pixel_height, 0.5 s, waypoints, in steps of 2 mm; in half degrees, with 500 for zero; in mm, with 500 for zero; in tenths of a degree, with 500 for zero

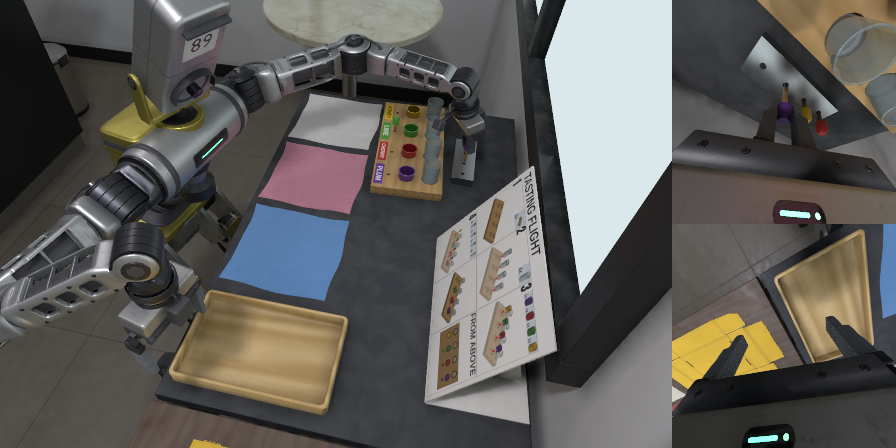R -248 683 391, 0 100 0, 43 0 90, 110. L 374 802 1044, 28 96 8, -27 0 96, 19. Base. Camera 1665, 1 73 68, 100 -1 0

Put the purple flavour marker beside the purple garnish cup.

L471122470500502500481 B500500500
